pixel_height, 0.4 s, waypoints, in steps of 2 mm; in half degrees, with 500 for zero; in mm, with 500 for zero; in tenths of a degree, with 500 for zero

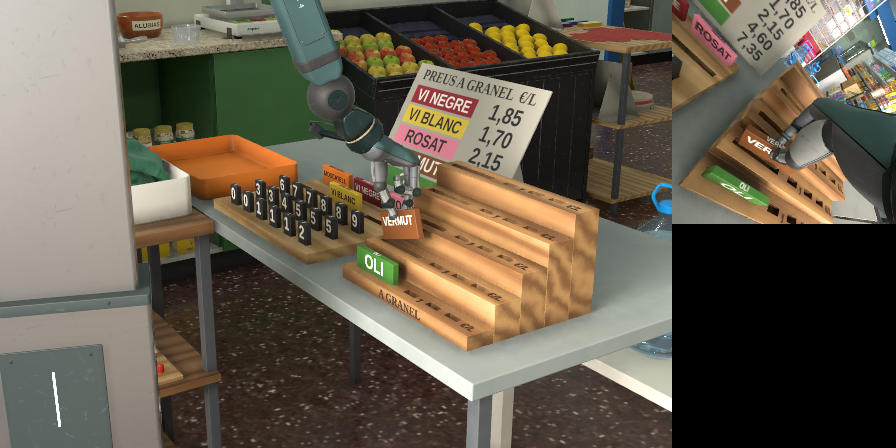R 101 492 1500, 9 99 -10, 89 -3 46, 1, tips 15 35 124, 16 57 125, 7 45 65. Base. Camera 1398, 0 33 95, 100 1 0

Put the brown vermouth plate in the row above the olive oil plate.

R398213449500500501499t501508498i501492497m500500500 B500500500
